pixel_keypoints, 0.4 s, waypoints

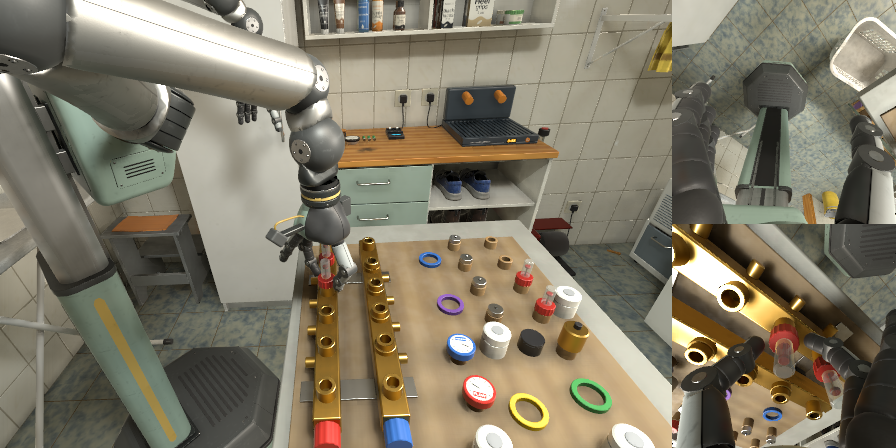R -16 89 593, 4 86 52, -69 -35 63, 38, tips 0 -28 144, 23 94 136, 0 27 147, -23 95 136. L -208 -288 960, 4 85 52, 71 34 -61, 126, tips 0 76 145, 23 -74 147, 0 -74 147, -23 -74 147. Base. Camera 482, -4 -85 -52

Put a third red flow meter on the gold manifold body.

R485478493502581490478558496t500499500i500508493m500500500r500508494 L418277500 B500500500
